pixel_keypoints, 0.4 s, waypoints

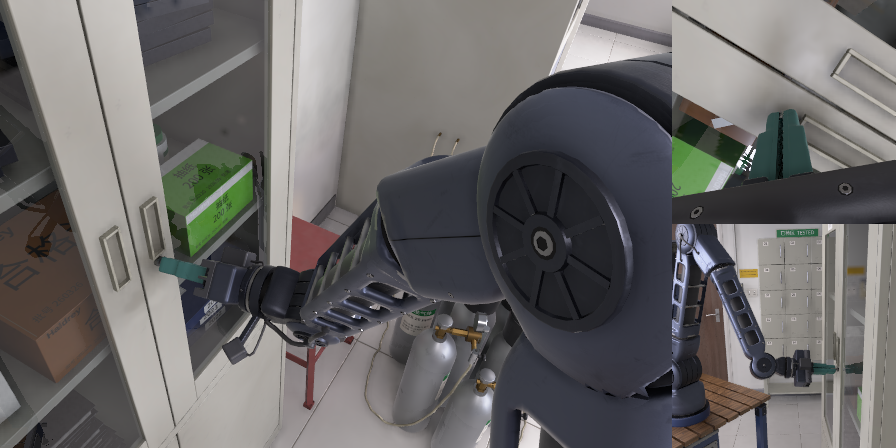R -227 59 740, -94 -21 28, -25 -15 -96, 2. Camera 1690, 9 -74 -67

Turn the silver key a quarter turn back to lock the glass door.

R415601521336569495335556508
